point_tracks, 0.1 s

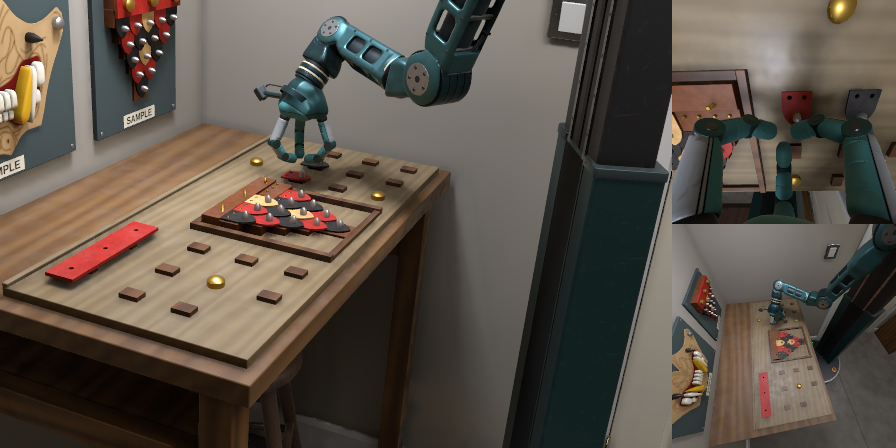R -69 -119 1636, -7 92 39, 81 -17 56, 18, tips 0 -18 136, 15 9 136, -15 9 136. Base. Camera 601, 7 -92 -39
0: (302.7, 99.5, 1.590)
1: (290.7, 162.0, 1.626)
2: (307.2, 159.4, 1.647)
3: (0.000, -0.018, 0.136)
4: (0.015, 0.009, 0.136)
5: (-0.015, 0.009, 0.136)
base: (0.000, 0.000, 0.000)

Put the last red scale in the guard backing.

0: (305.0, 101.7, 1.608)
1: (293.2, 163.5, 1.643)
2: (309.4, 160.7, 1.665)
3: (0.000, -0.017, 0.136)
4: (0.015, 0.008, 0.136)
base: (0.000, 0.000, 0.001)
